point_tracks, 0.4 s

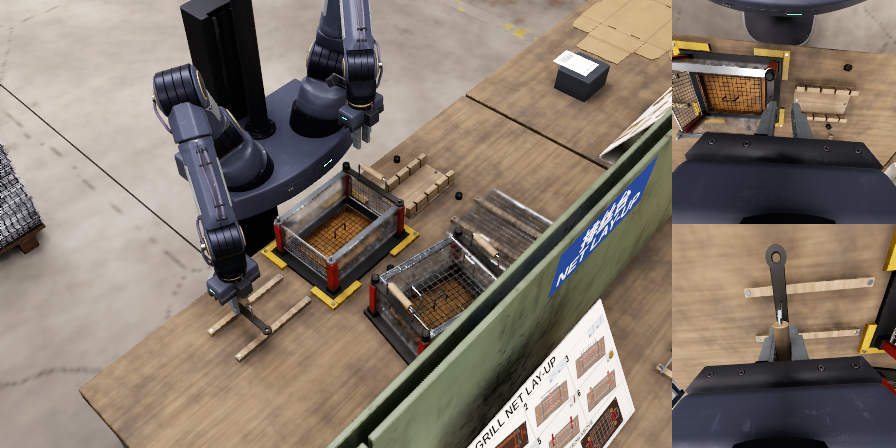R -218 183 1632, 4 67 74, 69 -55 46, 15. L 63 -207 1792, 4 66 75, 70 -55 45, 21. Base. Camera 1430, -4 -66 -75
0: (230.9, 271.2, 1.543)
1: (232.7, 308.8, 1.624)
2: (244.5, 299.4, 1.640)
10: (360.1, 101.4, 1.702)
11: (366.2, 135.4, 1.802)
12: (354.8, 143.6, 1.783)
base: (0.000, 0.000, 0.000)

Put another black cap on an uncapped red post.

0: (259.6, 233.1, 1.555)
1: (262.3, 270.2, 1.640)
2: (268.8, 264.9, 1.650)
10: (399.9, 110.1, 1.726)
11: (406.3, 141.2, 1.829)
12: (390.5, 153.3, 1.802)
